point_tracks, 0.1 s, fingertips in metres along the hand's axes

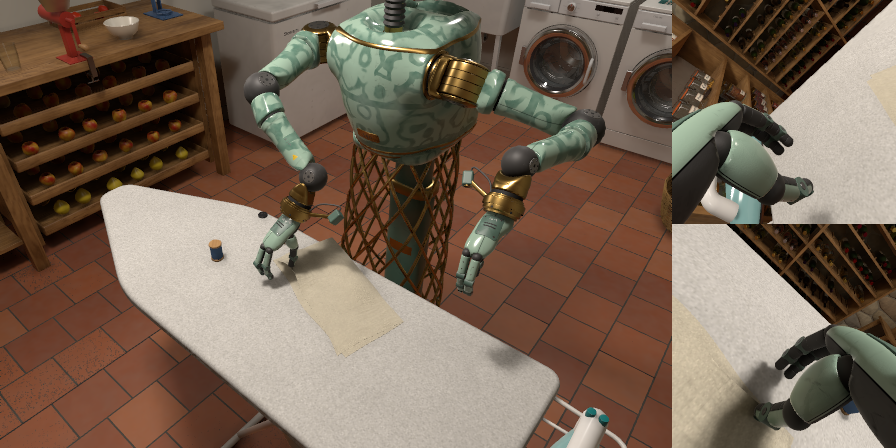R -114 90 1056, 1 80 61, -81 36 -46, 39, tips 12 14 104, 18 65 106, 3 65 105. L 220 90 850, -4 83 56, 53 -45 71, 37, tips 12 -15 105, 18 -64 105, 3 -65 105. Camera 1618, 0 -80 -61
0: (274.8, 220.2, 0.984)
1: (291.6, 261.3, 1.070)
2: (266.7, 272.9, 1.043)
3 thumb: (0.012, 0.014, 0.104)
4 index: (0.018, 0.065, 0.106)
5 middle: (0.003, 0.065, 0.105)
10: (483.7, 216.7, 0.783)
11: (475.1, 268.8, 0.870)
12: (462.9, 287.2, 0.829)
13 thumb: (0.012, -0.015, 0.105)
14 index: (0.018, -0.064, 0.105)
15 middle: (0.003, -0.065, 0.105)

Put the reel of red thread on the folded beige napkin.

0: (271.7, 212.9, 0.976)
1: (290.3, 254.3, 1.064)
2: (262.1, 267.7, 1.032)
3 thumb: (0.012, 0.009, 0.104)
4 index: (0.018, 0.069, 0.106)
5 middle: (0.003, 0.070, 0.105)
10: (482.4, 216.7, 0.784)
11: (474.5, 268.7, 0.871)
12: (462.3, 287.3, 0.830)
13 thumb: (0.012, -0.014, 0.105)
15 middle: (0.004, -0.065, 0.105)
